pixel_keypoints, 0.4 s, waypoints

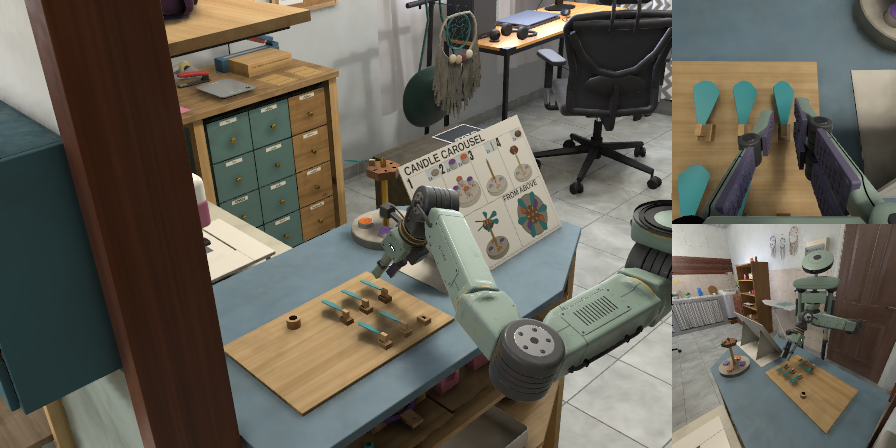R 101 93 1516, -33 52 79, 76 -35 55, 20. Base. Camera 883, -7 -88 -46

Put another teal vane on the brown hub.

R570548513541594512554583512 B500500500
